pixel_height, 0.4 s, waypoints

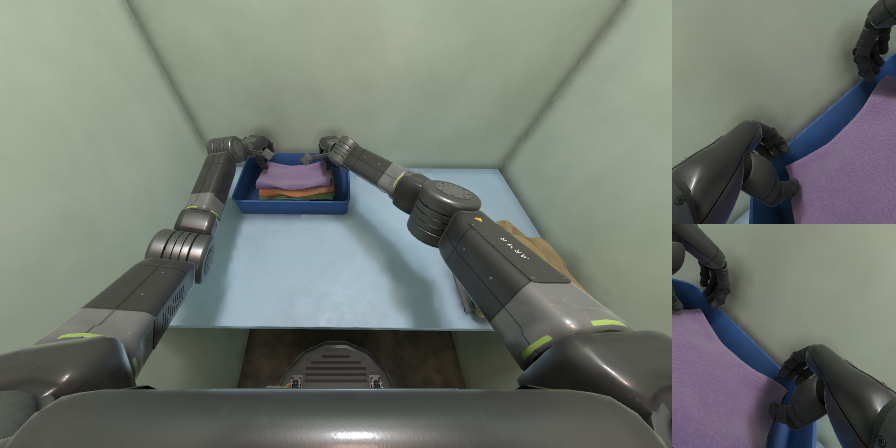R -35 510 655, -10 93 34, -25 -36 90, 39, tips 15 20 124, 21 74 125, 4 74 125, -13 75 122, -28 77 109. L -244 512 663, 6 95 32, -17 33 -93, 40, tips 15 -19 124, 21 -74 125, 4 -74 125, -12 -75 122, -27 -76 109. Base. Head 0 52. Camera 593, 0 81 59, 100 0 0

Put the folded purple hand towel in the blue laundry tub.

R324153110499500499508t500496500i500504500m500503500r500503500l500504500 L265152110500500500508t500503500i500497500m500496500r500497500l500496500 B500500500
